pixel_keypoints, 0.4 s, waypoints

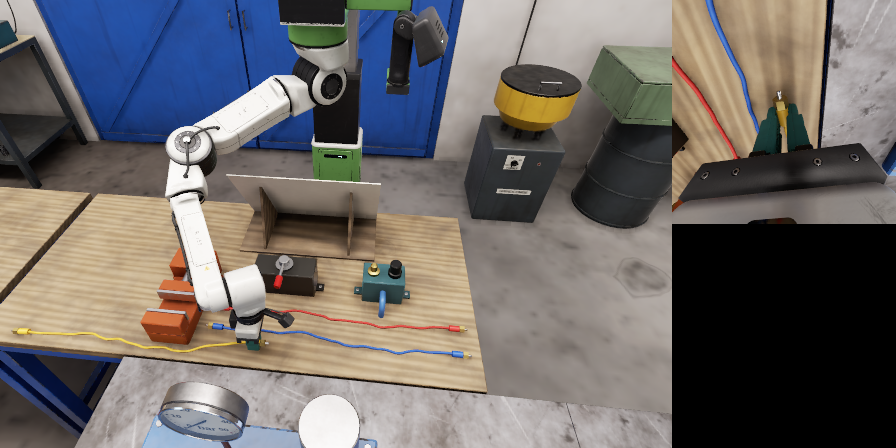R -202 290 968, -6 72 69, -4 69 -73, 14. Base. Camera 900, -1 -73 -68

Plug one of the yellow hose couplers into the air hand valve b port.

R410615464415654462414664472 B500500500
